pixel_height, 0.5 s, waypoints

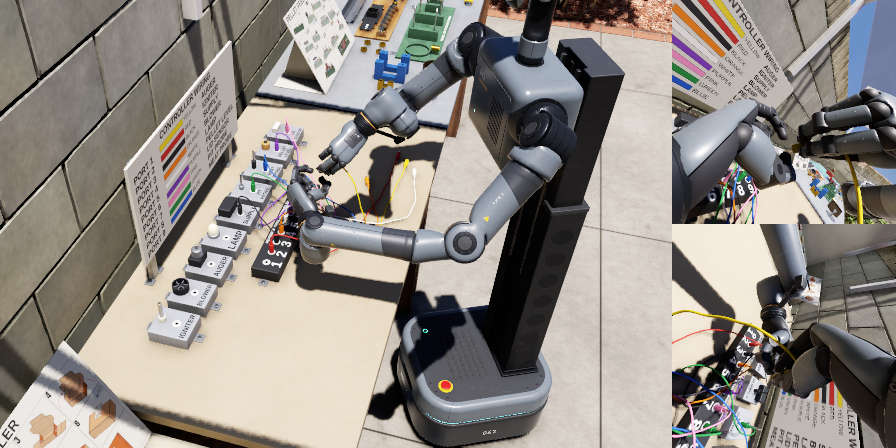R 10 1115 1468, -55 78 29, -45 2 -89, 2, tips 18 36 123, 24 53 124, 6 55 125, -14 42 57. L -17 1145 1480, 44 -4 90, 87 24 -42, 10, tips 17 -27 108, 25 -62 109, 6 -44 66, -13 -42 59. Base. Camera 1361, 2 66 75, 100 -3 0

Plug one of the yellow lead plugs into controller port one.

R327166248500500500498t500512496i500498499m500491495r500500500 L309181211500500500501t500499500i501497500m500500508r500502508
